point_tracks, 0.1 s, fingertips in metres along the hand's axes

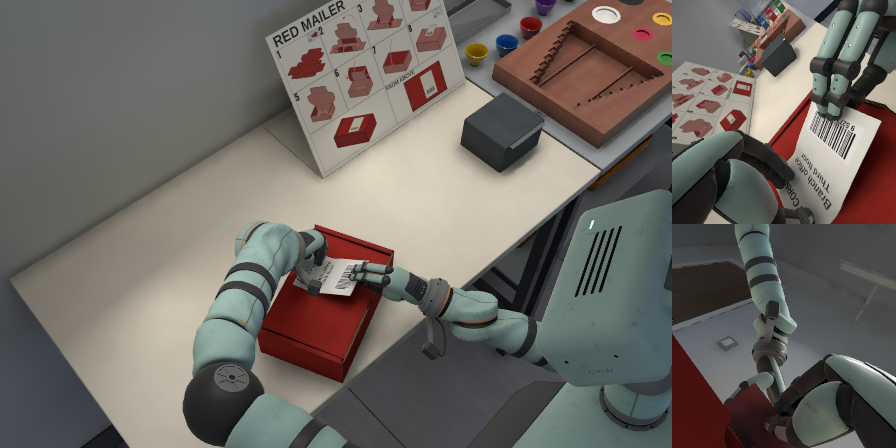R 34 88 1193, -87 -11 48, -35 -55 -75, 0, tips 12 33 104, 16 44 105, 4 42 106. L -42 76 1231, 0 60 80, -46 71 -53, 30, tips 14 -17 104, 17 -59 105, 3 -61 105. Base. Camera 1116, -1 -60 -80
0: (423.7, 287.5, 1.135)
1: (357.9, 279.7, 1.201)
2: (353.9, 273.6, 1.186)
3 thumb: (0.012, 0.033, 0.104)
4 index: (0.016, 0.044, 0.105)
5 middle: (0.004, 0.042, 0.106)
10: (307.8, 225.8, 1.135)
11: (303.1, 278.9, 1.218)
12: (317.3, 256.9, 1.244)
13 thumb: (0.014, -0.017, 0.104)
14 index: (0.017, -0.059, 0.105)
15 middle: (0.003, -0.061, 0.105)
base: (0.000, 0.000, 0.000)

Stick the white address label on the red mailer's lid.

0: (422.9, 287.2, 1.136)
1: (357.3, 279.4, 1.202)
2: (353.2, 273.4, 1.187)
3 thumb: (0.013, 0.031, 0.104)
4 index: (0.016, 0.046, 0.105)
5 middle: (0.005, 0.044, 0.106)
10: (306.8, 229.0, 1.140)
11: (305.3, 277.1, 1.229)
12: (314.0, 263.4, 1.245)
13 thumb: (0.014, -0.031, 0.101)
14 index: (0.018, -0.051, 0.103)
15 middle: (0.003, -0.057, 0.104)
